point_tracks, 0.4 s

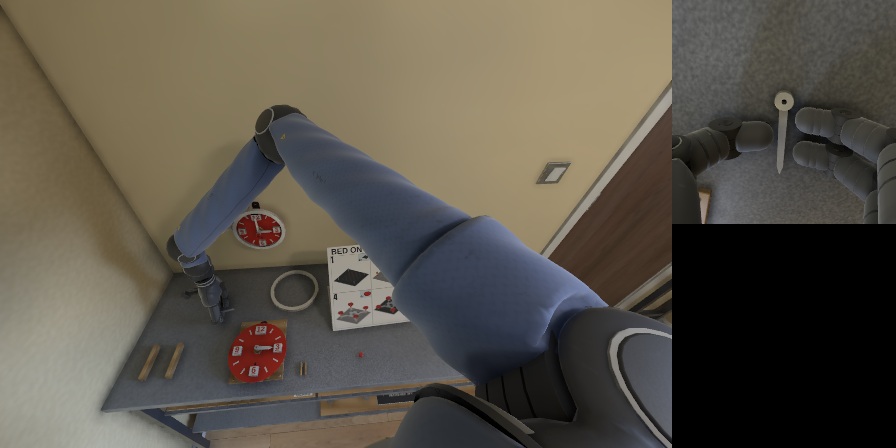R -425 327 914, -1 78 63, -29 -60 74, 16, tips 0 -20 158, 15 18 160, -15 19 160. Base. Camera 836, 0 -77 -63
0: (211.0, 291.4, 0.839)
1: (220.9, 314.9, 0.901)
2: (221.4, 306.5, 0.928)
3: (0.000, -0.020, 0.158)
4: (0.015, 0.018, 0.160)
5: (-0.015, 0.019, 0.160)
base: (0.000, 0.000, 0.000)

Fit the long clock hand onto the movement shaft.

0: (211.2, 291.6, 0.839)
1: (221.2, 313.8, 0.906)
2: (221.5, 307.9, 0.924)
3: (0.000, -0.016, 0.159)
4: (0.015, 0.011, 0.161)
5: (-0.015, 0.012, 0.160)
